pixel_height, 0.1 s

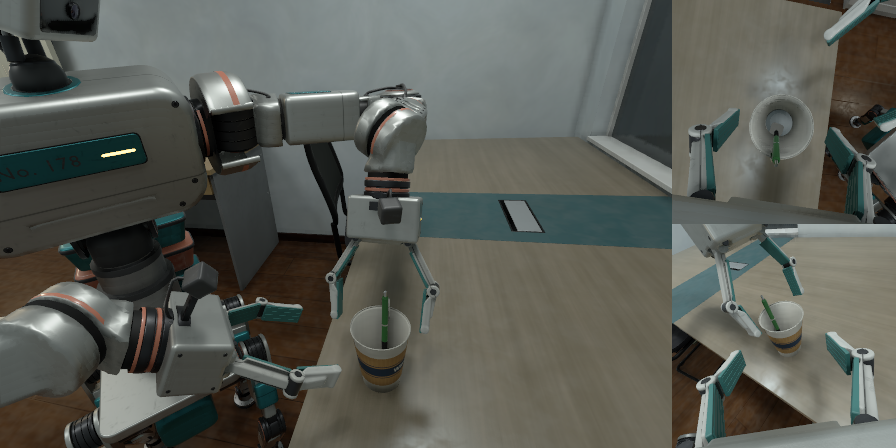R -63 342 322, 77 50 39, 45 0 -89, 112. L 35 357 375, -12 93 -35, -96 -1 29, 118. Camera 485, -4 46 88, 100 8 0

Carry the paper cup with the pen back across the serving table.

R308340144500500500500 L378325112502500499500
